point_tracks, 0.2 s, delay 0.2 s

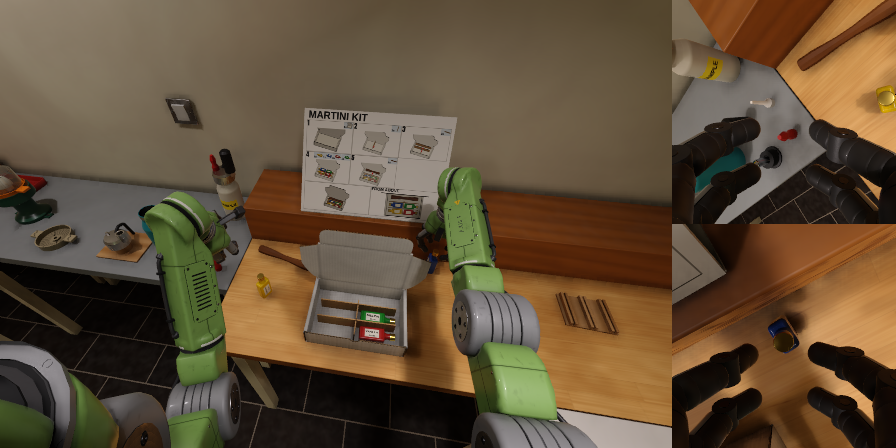R 289 69 830, 8 60 79, 82 41 -39, 34, tips 18 -25 146, 18 25 146, -18 25 147, -18 -25 147. L -283 37 715, -12 16 98, 53 84 -8, 33, tips 18 25 147, 18 -25 147, -18 -25 147, -18 25 146. Base. Camera 1628, 0 -69 -72
0: (445.1, 221.6, 0.735)
1: (426.8, 242.9, 0.841)
2: (444.8, 251.3, 0.820)
3: (0.018, -0.025, 0.146)
4: (0.018, 0.025, 0.146)
5: (-0.018, 0.025, 0.147)
6: (-0.018, -0.025, 0.147)
10: (204.7, 231.2, 0.597)
11: (225.9, 247.0, 0.713)
12: (215.1, 228.7, 0.717)
13: (0.018, 0.025, 0.147)
14: (0.018, -0.025, 0.147)
15: (-0.018, -0.025, 0.147)
16: (-0.018, 0.025, 0.146)
base: (0.000, 0.000, 0.000)

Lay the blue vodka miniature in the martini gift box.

0: (441.8, 230.8, 0.763)
1: (424.5, 250.4, 0.869)
2: (441.9, 258.6, 0.848)
6: (-0.018, -0.024, 0.147)
10: (204.5, 231.3, 0.597)
11: (225.8, 247.1, 0.713)
12: (214.9, 228.6, 0.717)
16: (-0.018, 0.025, 0.147)
